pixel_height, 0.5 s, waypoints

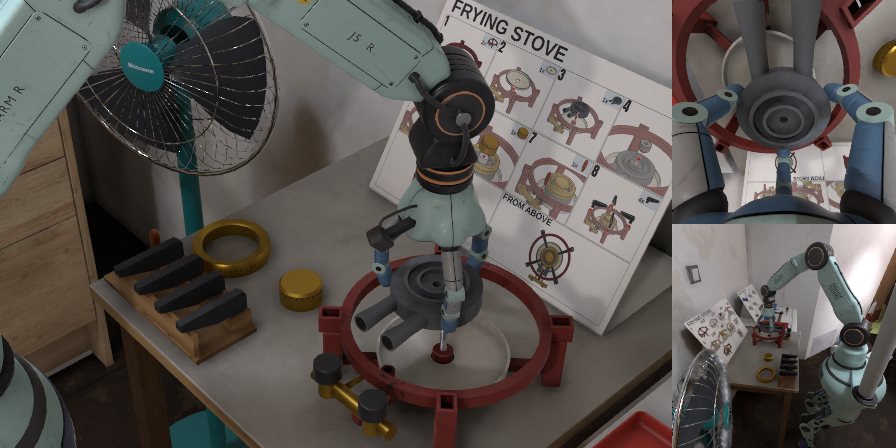R 107 788 912, 0 100 1, -17 -1 98, 97, tips 0 -57 147, 49 28 147, -49 28 147. Base. Camera 909, 0 61 79, 100 1 0

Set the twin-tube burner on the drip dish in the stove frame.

R444302116499500500485t500522497i471483495m529483495 B500500500
